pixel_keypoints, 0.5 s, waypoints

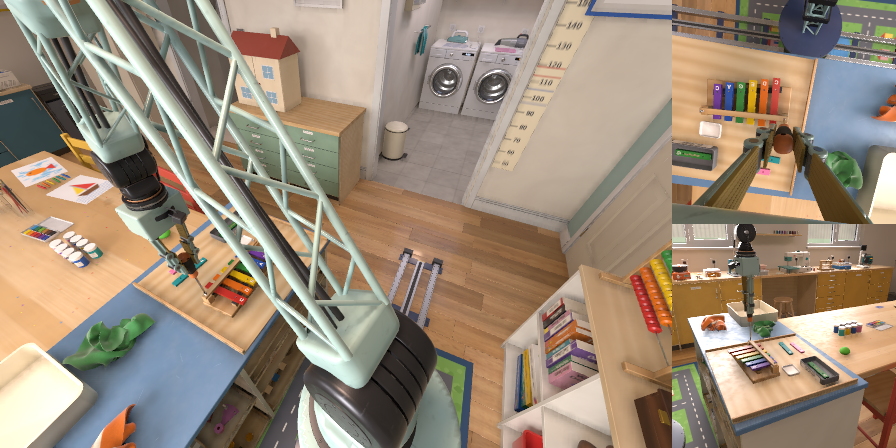R -448 114 806, 0 72 69, -44 62 -65, 32. Camera 1648, 0 -72 -69

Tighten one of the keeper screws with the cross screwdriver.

R334515500354555482347558518
